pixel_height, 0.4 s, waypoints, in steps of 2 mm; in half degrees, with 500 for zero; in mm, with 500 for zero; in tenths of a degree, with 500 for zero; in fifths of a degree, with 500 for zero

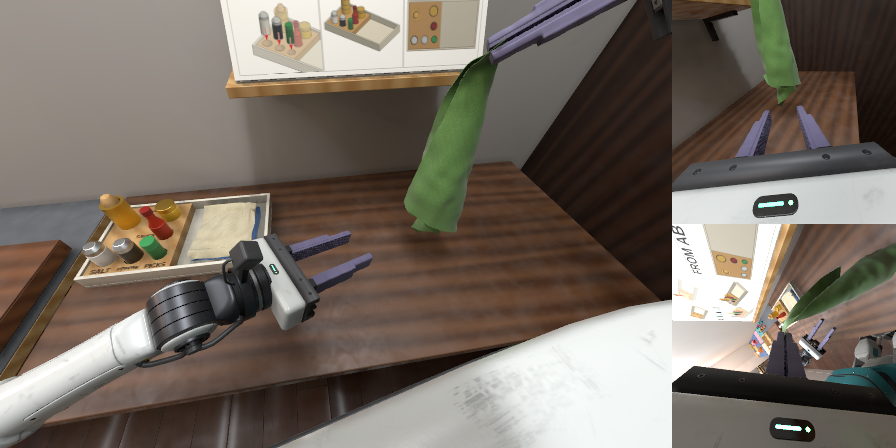R 191 76 340, -81 57 14, 38 69 -62, 2. L 31 348 247, 78 29 55, 58 0 -82, 49. Base. Head -19 49. Camera 1303, 0 75 66, 100 0 0

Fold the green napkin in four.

R500047613516491495498 L355245476500506500500 B500500500 E501500
